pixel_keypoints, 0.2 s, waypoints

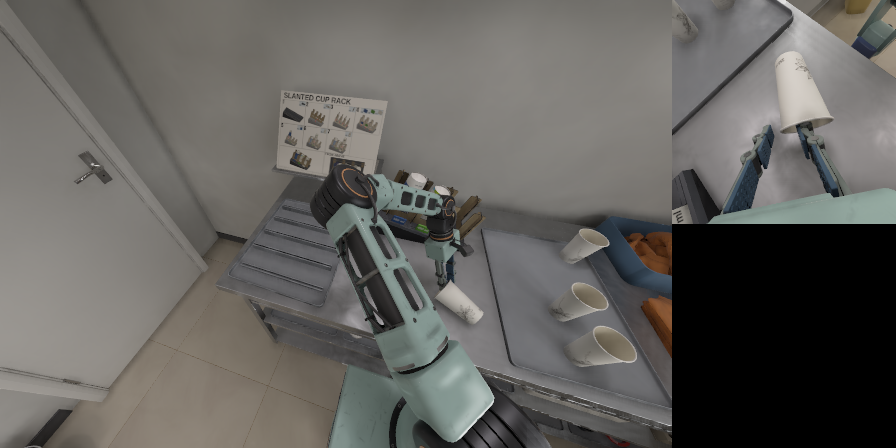R 366 189 738, 31 85 43, -72 50 -47, 39. Base. Head 17 47. Camera 1571, 0 -68 -73

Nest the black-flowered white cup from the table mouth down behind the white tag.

R606541500617570514602598485 B499500500 E498500
